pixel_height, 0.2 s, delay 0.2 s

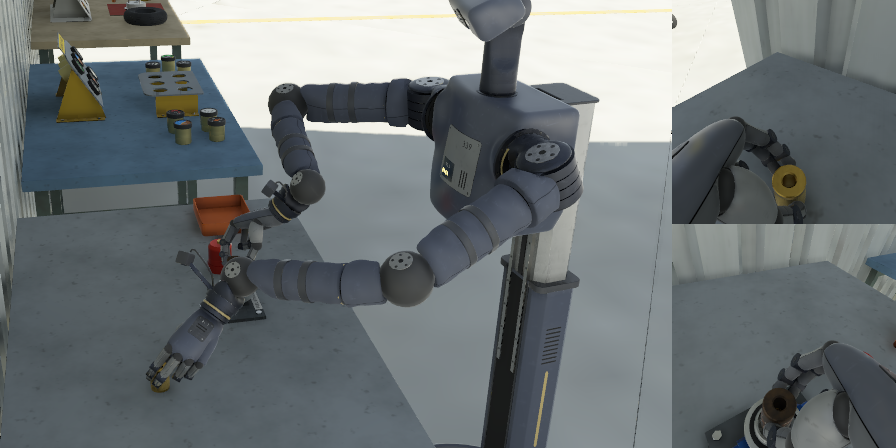R -177 862 1660, -26 88 -39, -82 0 57, 27, tips 15 26 124, 24 68 125, 6 68 125, -10 40 58, -21 40 53. L -282 924 1348, -52 85 13, 24 0 97, 31, tips 15 -23 125, 24 -69 125, 6 -70 125, -10 -40 66, -22 -39 59. Base. Camera 962, 2 42 91, 100 -4 0

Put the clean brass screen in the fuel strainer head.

R235237154501501501485t502516495i499492498m500493498r499502498l500501499 L159349081500500500482t502485495i499507498m500507497r500500497l501499498
